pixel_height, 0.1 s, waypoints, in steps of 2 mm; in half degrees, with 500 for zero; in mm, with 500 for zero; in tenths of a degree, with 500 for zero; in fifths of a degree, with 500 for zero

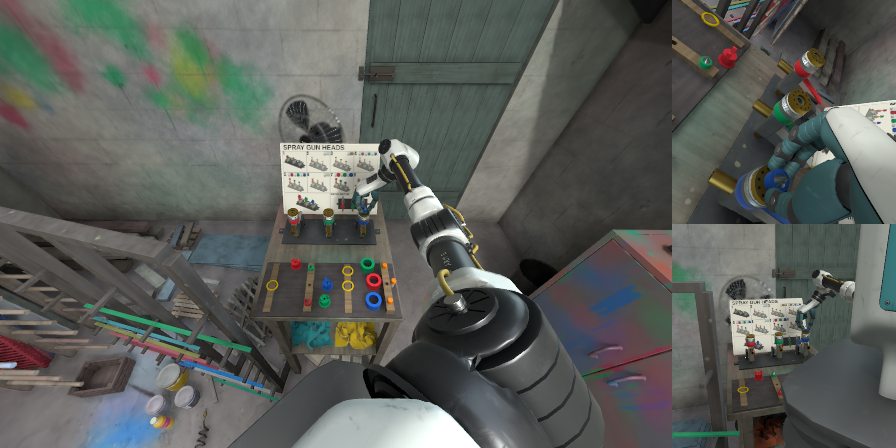R 106 562 630, 0 100 0, -100 0 2, 14, tips 14 32 124, 24 61 125, 6 61 126, -10 43 56, -22 42 50. Base. Head -40 45. Camera 1538, 0 71 70, 100 0 0

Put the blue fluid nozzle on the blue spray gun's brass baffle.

R364208488500532500487t502517495i499493498m500491497r500500500l500500500 B500500500 E503500
